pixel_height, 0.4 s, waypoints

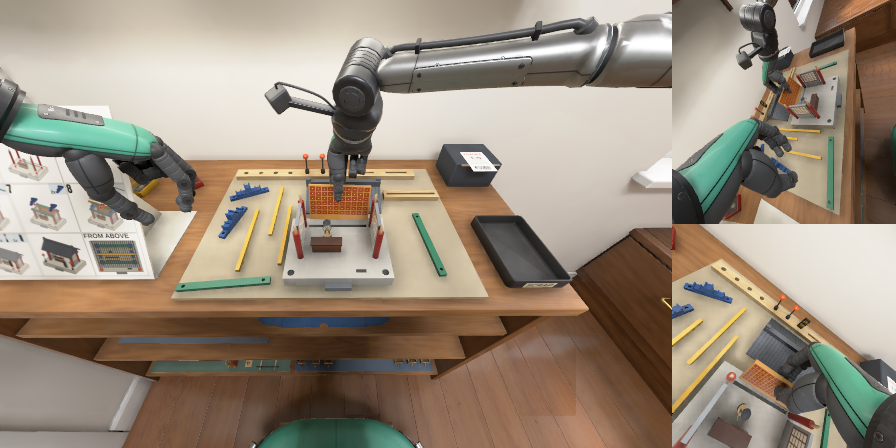R 4 286 355, -4 97 -23, -1 23 97, 1, tips 15 39 124, 23 55 125, 6 55 125, -10 43 56, -22 42 51. L -230 203 220, 0 100 1, -76 1 -65, 30, tips 15 -25 125, 24 -69 126, 6 -69 125, -10 -40 66, -21 -39 60. Base. Head 0 33. Camera 392, 0 73 68, 100 0 0

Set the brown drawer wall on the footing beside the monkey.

R335196102503500500499t501514495i499493497m500493497r500500500l500500500 L162207189500500500501t500500500i500500500m500500501r500500500l500500500 B500500500 E500500
